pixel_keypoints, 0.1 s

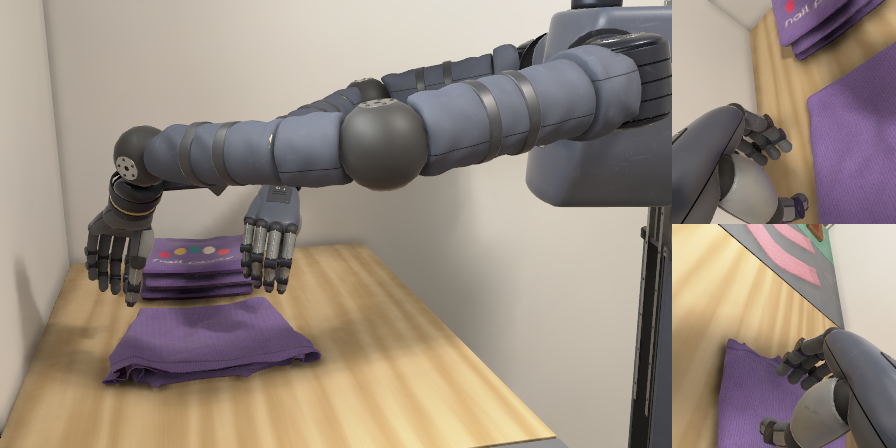R -81 78 1107, -12 98 14, 0 14 -99, 44, tips 15 17 124, 21 76 125, 4 76 125, -12 76 121, -28 79 109. L -286 91 1063, -13 98 14, 41 18 -89, 44, tips 15 -17 124, 21 -76 125, 4 -76 125, -12 -77 122, -28 -79 109. Base. Camera 1226, -2 -97 -23

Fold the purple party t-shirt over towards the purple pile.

R461464475453582476450598479t500500500i500501500m500500500l500500500 L293479466290622467281600472t500500500i500500500m500501500r499500500l500500500 B500500500
